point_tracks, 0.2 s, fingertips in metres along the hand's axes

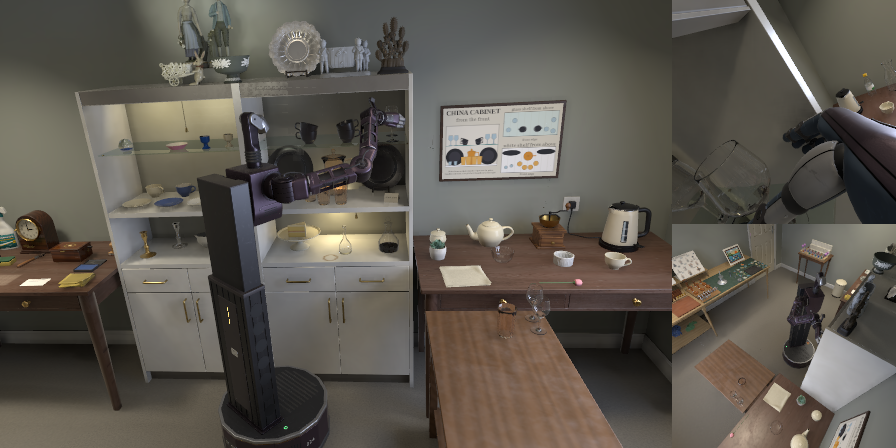R 257 -481 2129, 11 -8 99, 99 1 -11, 81, tips 13 -10 103, 17 86 105, 4 88 105, -10 88 102, -24 86 87. Base. Camera 1790, -6 -94 -35
0: (391.4, 113.9, 2.010)
1: (380.2, 118.0, 2.134)
2: (402.3, 117.6, 2.123)
3 thumb: (0.013, -0.010, 0.103)
4 index: (0.017, 0.086, 0.105)
5 middle: (0.004, 0.088, 0.105)
6 ring: (-0.010, 0.088, 0.102)
7 little: (-0.024, 0.086, 0.087)
base: (0.000, 0.000, 0.000)

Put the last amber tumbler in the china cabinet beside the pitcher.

0: (391.7, 115.3, 1.952)
1: (380.0, 119.6, 2.076)
2: (402.7, 119.2, 2.065)
3 thumb: (0.013, -0.009, 0.104)
4 index: (0.018, 0.087, 0.105)
5 middle: (0.004, 0.088, 0.106)
7 little: (-0.024, 0.087, 0.086)
